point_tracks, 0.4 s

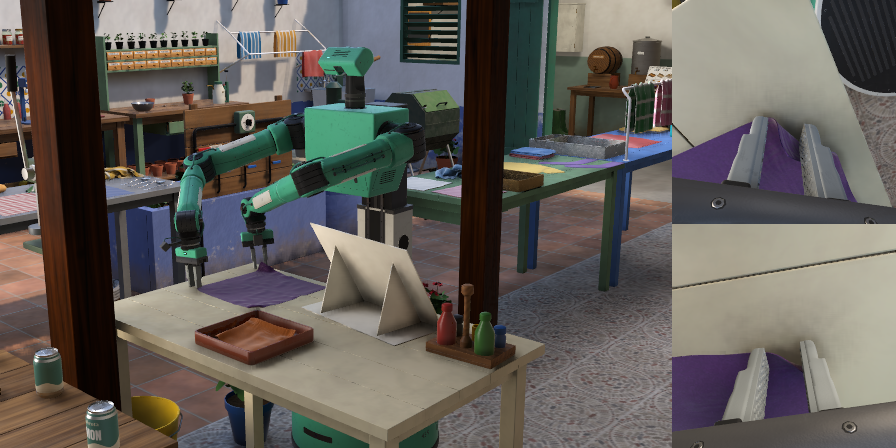R -464 196 2851, 9 98 17, -73 -5 68, 26. L -267 144 3056, 10 98 16, 98 -12 14, 26. Base. Camera 887, -1 -97 -24
0: (189.6, 246.9, 2.831)
1: (198.3, 283.2, 2.835)
2: (189.7, 281.9, 2.866)
10: (255.6, 230.4, 3.037)
11: (265.9, 262.9, 3.060)
12: (253.0, 264.6, 3.053)
base: (0.000, 0.000, 0.000)

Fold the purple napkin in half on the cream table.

0: (186.6, 242.7, 2.833)
1: (195.3, 278.9, 2.838)
2: (186.7, 277.7, 2.869)
10: (255.6, 226.3, 3.046)
11: (265.9, 258.8, 3.068)
12: (253.0, 260.4, 3.061)
